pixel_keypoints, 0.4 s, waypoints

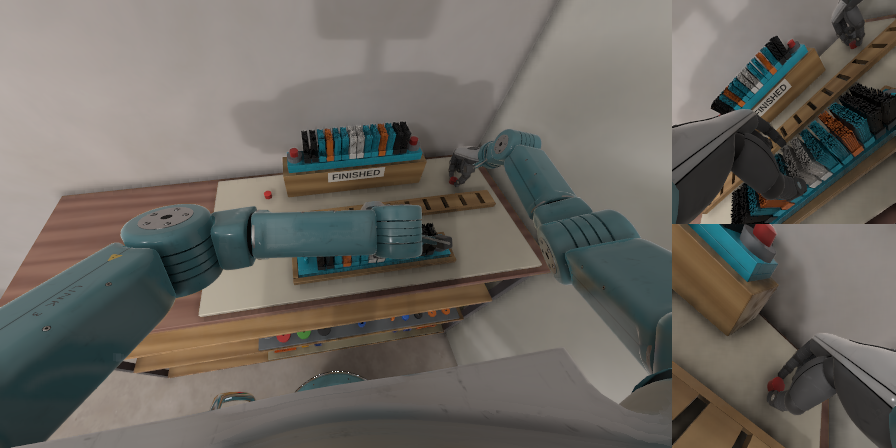R 358 -138 777, 0 57 82, -15 -81 56, 12, tips 15 28 124, 15 66 125, 7 43 74. L 81 33 568, 0 57 82, 15 81 -56, 37, tips 15 -12 124, 15 -82 125, 6 -45 63. Base. Camera 1369, 0 -57 -82

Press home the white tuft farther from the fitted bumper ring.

R634383501618434506616428497t501511497i502489497m500500497 L541440507536514503530480509t500502500i500498500m500501510 B500500500
